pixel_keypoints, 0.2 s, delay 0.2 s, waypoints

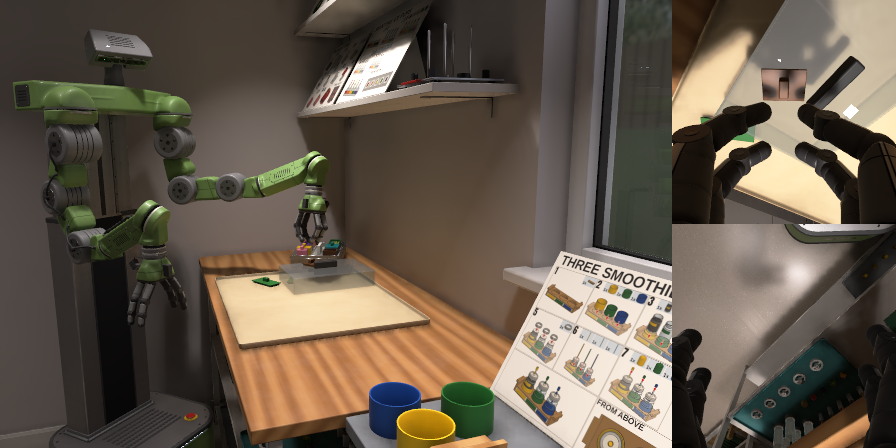R -470 234 1370, 1 99 16, 45 -15 88, 126, tips 18 -74 147, 18 74 147, -18 74 147, -18 -74 147. L -89 51 1760, -8 100 2, 82 8 -57, 20, tips 18 18 147, 18 -18 146, -18 -18 146, -18 18 146. Base. Camera 480, -1 -99 -16

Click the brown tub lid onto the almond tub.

R320564500301643500343618500t500500500i500500500m500500500r500500500 L475482500479535499467533502t500500500i500500500m500500500r500500500 B500500500
